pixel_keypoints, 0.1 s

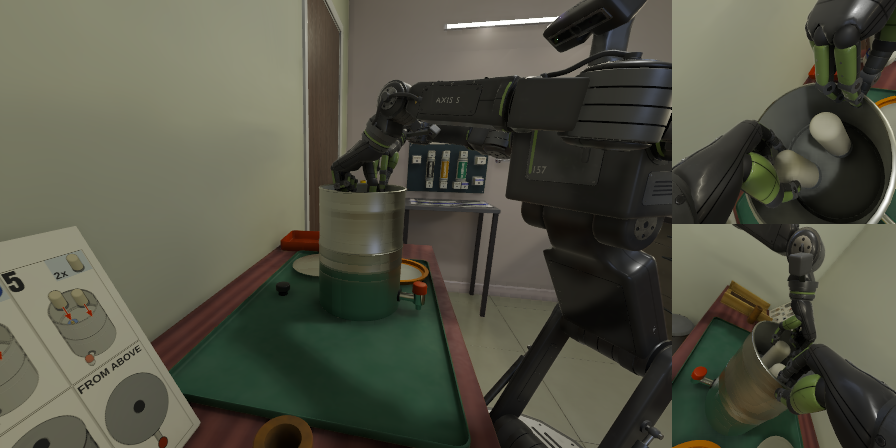R 115 -96 764, -16 99 1, -52 -7 -85, 0, tips 14 41 124, 22 53 126, 5 54 125, -10 43 56, -22 42 51. L 41 -44 655, 0 97 23, 79 14 -60, 28, tips 16 -16 124, 15 -74 125, 7 -44 69, -10 -40 61, -21 -40 55. Base. Camera 359, 1 -97 -23

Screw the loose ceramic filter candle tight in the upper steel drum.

R551374500545444505541441496t503524489i497483492m500487493r500499500l500500500 L519383500522469502513466500t499492499i501508499m500500497r500500498l500500498 B500500500
